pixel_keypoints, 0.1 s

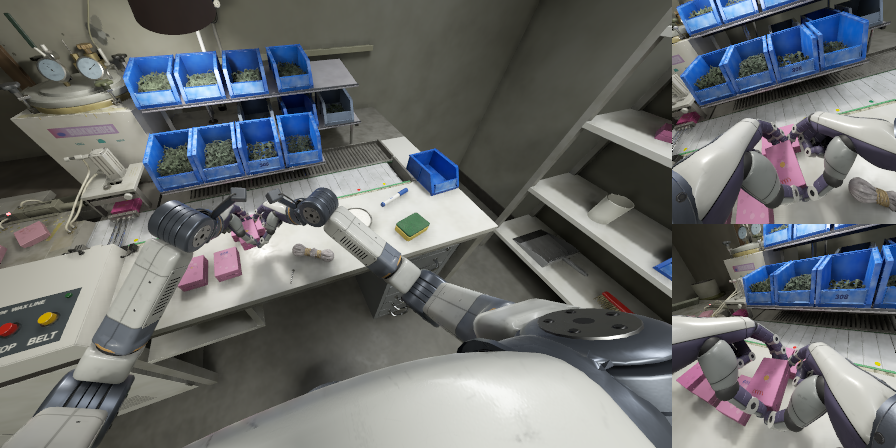R -219 23 620, -64 70 32, -45 -68 58, 47, tips 15 5 124, 15 90 125, 6 44 74, -10 40 66, -21 39 59. L -233 16 601, 33 46 82, 47 67 -57, 67, tips 14 -6 125, 24 -88 125, 6 -89 125, -10 -43 56, -22 -42 51. Base. Camera 1330, 0 -65 -76

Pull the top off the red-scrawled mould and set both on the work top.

R445464500423521508419502492t504546490i505453490m500500498r500500498l500500498 L378471498416522506410493492t505452487i498528496m499524495r500500500l500500500
